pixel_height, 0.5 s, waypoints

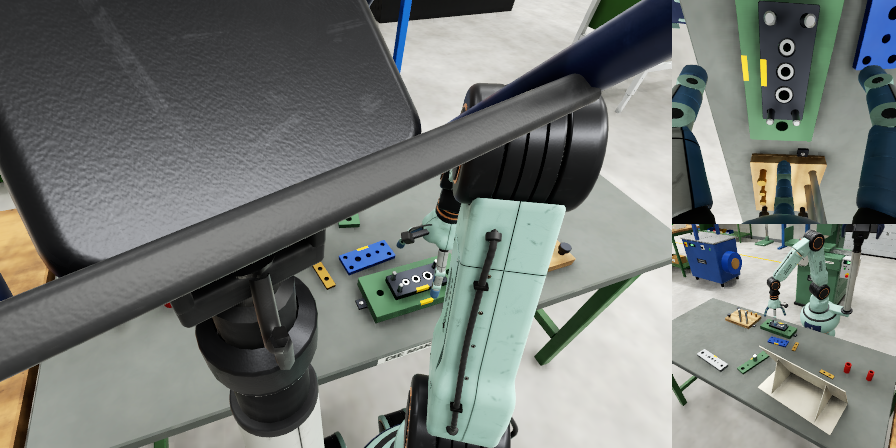R 238 660 518, -1 100 0, 13 0 99, 142, tips 0 -83 147, 70 41 147, -70 41 147. Base. Camera 759, 2 73 69, 100 -3 0

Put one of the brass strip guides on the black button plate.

R432258107500500501479t500515500i489493500m512493500 B500500500
